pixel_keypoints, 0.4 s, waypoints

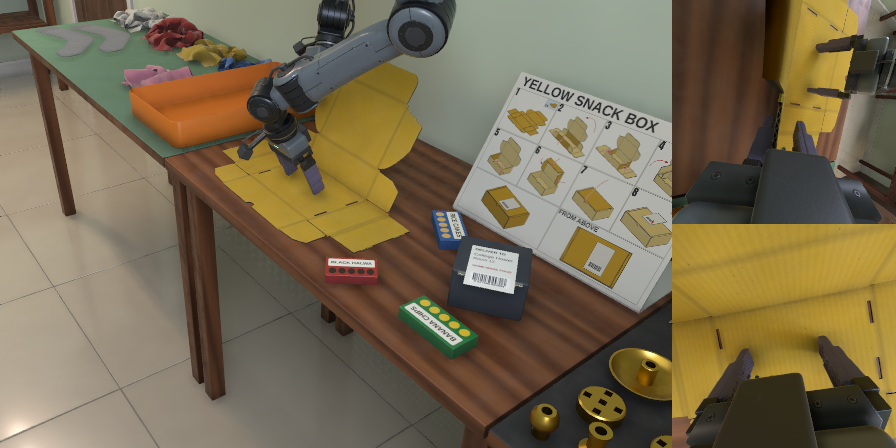R -70 -101 1405, 29 67 68, 59 44 -68, 94. L -39 -277 1507, -17 99 1, -71 -12 -69, 30. Base. Camera 666, 4 -85 -52

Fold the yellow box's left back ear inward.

R449372503454419503483450503 L468244532467319542476319530 B500500500
